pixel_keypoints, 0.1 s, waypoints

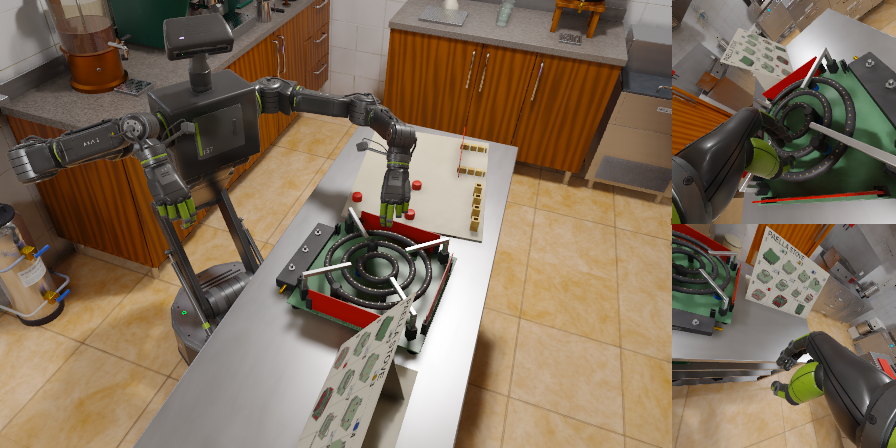R -357 -14 1196, -3 76 65, 63 52 -58, 24, tips 15 28 125, 23 66 125, 6 66 125, -10 40 66, -22 39 59. L 140 -14 1397, 1 81 59, 18 -58 79, 18, tips 15 -30 124, 23 -63 126, 6 -63 126, -10 -40 66, -21 -39 59. Base. Camera 1948, 3 -76 -65

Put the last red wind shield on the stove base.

R338427500342481502352498498t499500500i500500500m500500500r500500500l500500500 L558428513556479510554488515t500494499i500503499m500503499r500500500l500500500 B500500500
